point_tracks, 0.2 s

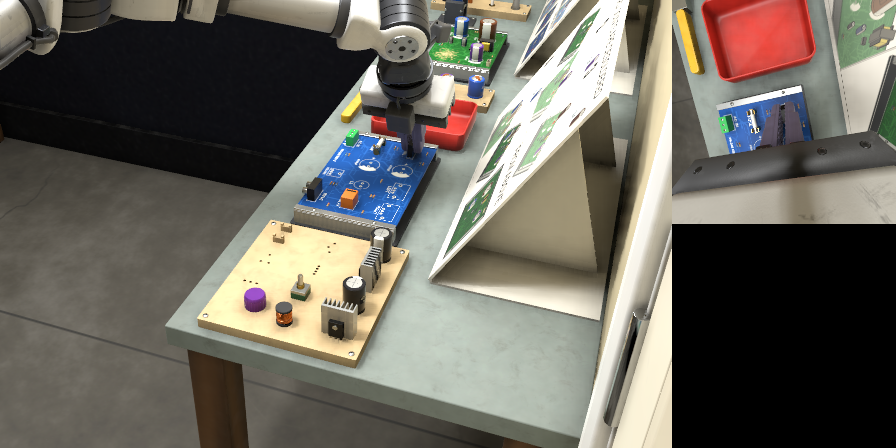R 105 -113 1138, 14 51 85, 94 21 -28, 6. Base. Camera 612, 1 -81 -58
0: (405.5, 83.3, 1.036)
1: (402.7, 138.6, 1.142)
2: (420.9, 142.0, 1.135)
base: (0.000, 0.000, 0.000)

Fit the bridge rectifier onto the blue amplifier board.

0: (405.3, 86.3, 1.039)
1: (404.6, 141.5, 1.144)
2: (418.6, 144.2, 1.138)
